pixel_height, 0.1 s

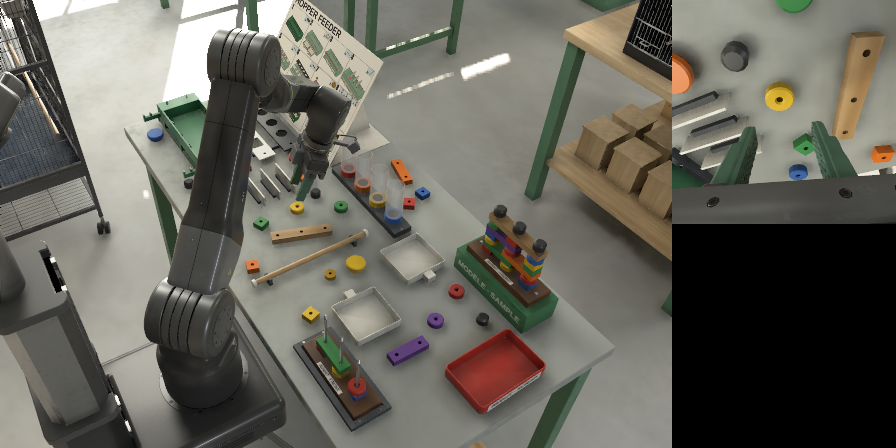R -75 1067 1172, -33 94 -10, 25 -1 -97, 50. Base. Camera 1143, 1 71 70, 100 -1 0

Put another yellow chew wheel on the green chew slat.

R297191058501496500500 B500500500
